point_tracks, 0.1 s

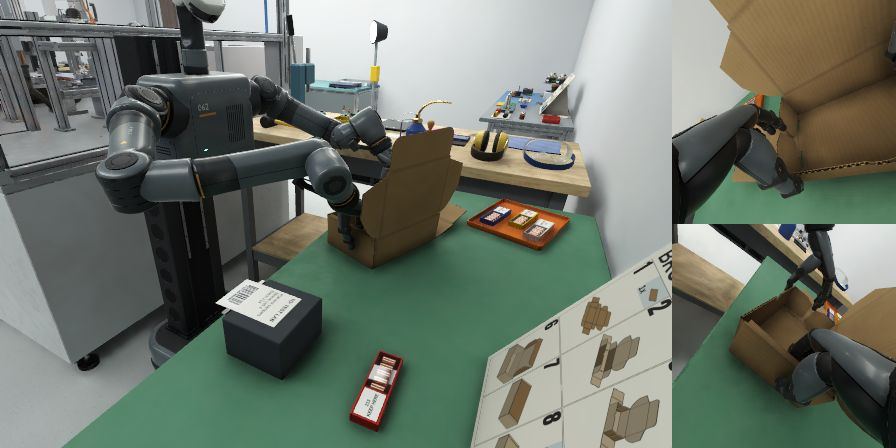R 41 44 846, -2 90 44, 69 -31 66, 4, tips 18 39 122, 25 60 124, 6 59 123, -14 60 119. L 168 -68 1012, 1 91 42, -88 -20 44, 80, tips 16 -6 124, 28 -99 124, 6 -106 122, -18 -109 120. Base. Camera 1275, 3 -90 -44
0: (355.6, 193.4, 0.793)
1: (349.7, 243.8, 0.838)
2: (356.4, 240.3, 0.854)
3: (0.018, 0.039, 0.122)
4: (0.025, 0.060, 0.124)
5: (0.006, 0.059, 0.123)
6: (-0.014, 0.060, 0.119)
10: (399.0, 155.3, 0.962)
11: (379.2, 195.2, 1.034)
12: (413.9, 201.3, 0.991)
13: (0.016, -0.006, 0.124)
14: (0.028, -0.099, 0.124)
15: (0.006, -0.106, 0.122)
16: (-0.018, -0.109, 0.120)
base: (0.000, 0.000, 0.000)

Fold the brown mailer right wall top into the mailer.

0: (355.3, 193.1, 0.793)
1: (349.9, 243.3, 0.839)
2: (355.5, 240.3, 0.852)
3: (0.020, 0.062, 0.112)
4: (0.024, 0.043, 0.118)
5: (0.006, 0.052, 0.121)
10: (398.8, 152.7, 0.959)
11: (376.3, 192.4, 1.035)
12: (416.5, 199.4, 0.985)
13: (0.017, 0.016, 0.119)
14: (0.030, -0.111, 0.120)
15: (0.006, -0.113, 0.121)
16: (-0.019, -0.113, 0.117)
